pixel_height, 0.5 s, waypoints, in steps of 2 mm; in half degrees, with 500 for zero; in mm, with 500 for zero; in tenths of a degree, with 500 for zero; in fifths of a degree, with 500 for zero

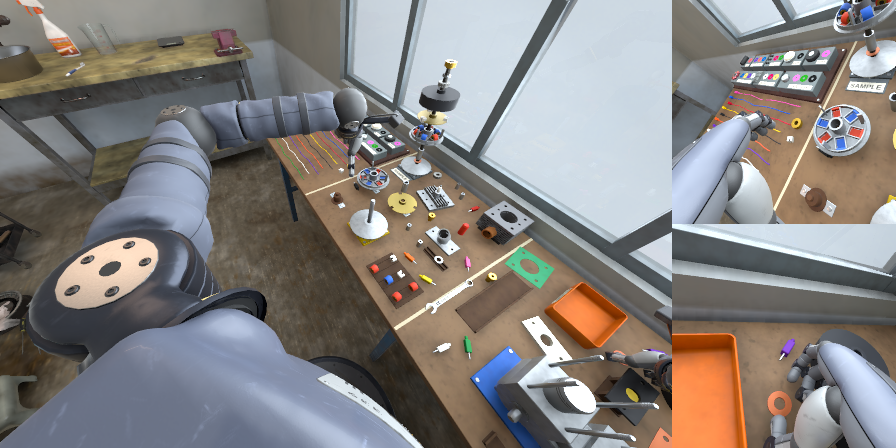R 665 593 76, 2 95 30, 100 0 -9, 25, tips 16 19 106, 16 74 107, 6 44 74, -10 40 66, -22 39 60. L 50 409 565, 0 100 0, -9 0 -100, 96, tips 15 31 112, 21 -124 112, 4 -125 114, -13 -124 110, -29 -119 90. Base. Head 35 52. Camera 1384, 0 79 62, 100 0 0

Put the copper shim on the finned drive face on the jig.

R617357387493504500501t500500500i500500500m500500500r500501500l500500500 L352158487t500500499r500500500l500499499 B500500500
